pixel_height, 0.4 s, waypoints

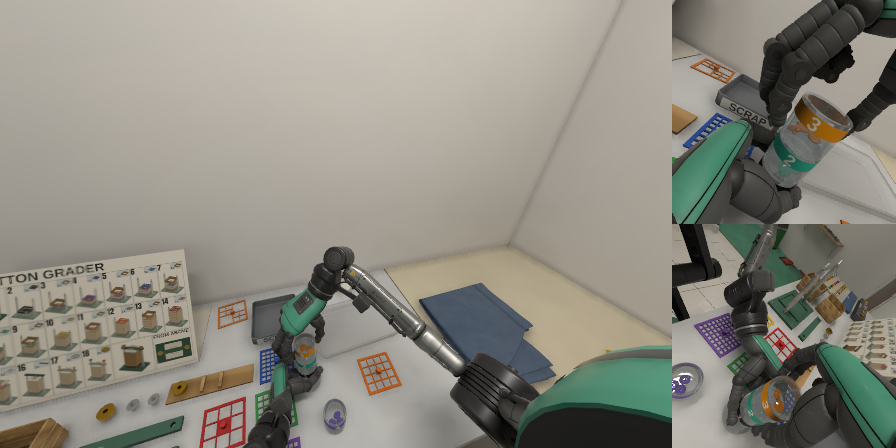R -65 485 307, 1 100 0, -84 1 -55, 57, tips 15 11 124, 23 83 126, 6 83 125, -10 40 66, -21 40 59. L -48 572 318, 68 40 62, 67 0 -74, 25, tips 16 -24 123, 24 -62 124, 7 -68 124, -11 -43 55, -22 -42 51. Base. Camera 617, 1 48 88, 100 -2 0

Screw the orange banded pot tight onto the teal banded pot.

R303346132499410500501t500500500i500500500m500500500r500500500l500499501 L312363044500500499485t501470490i498511496m498518492r500501500l501501501 B500500500
